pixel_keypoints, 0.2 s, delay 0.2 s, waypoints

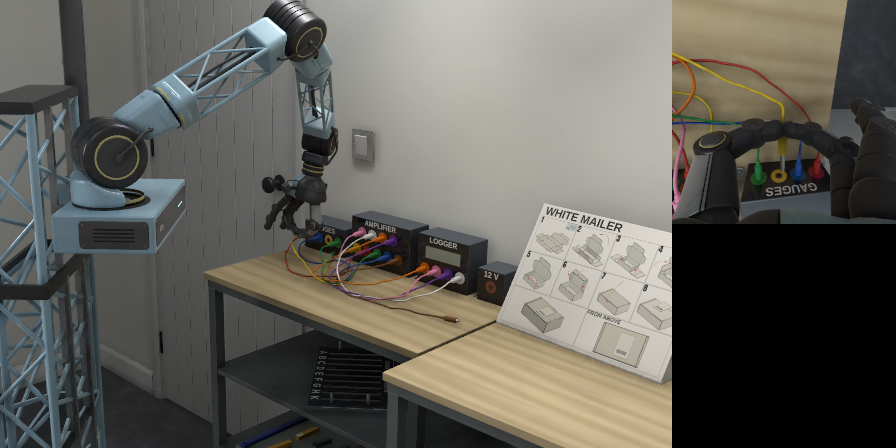R -106 29 2463, -23 94 24, -68 -33 65, 0, tips 0 -12 158, 30 95 176, 0 8 161, -30 95 176. Base. Camera 757, 1 -97 -26

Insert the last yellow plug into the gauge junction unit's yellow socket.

R480467513473529514468525513t500514490i500500500m500476483r500500500 B500500500
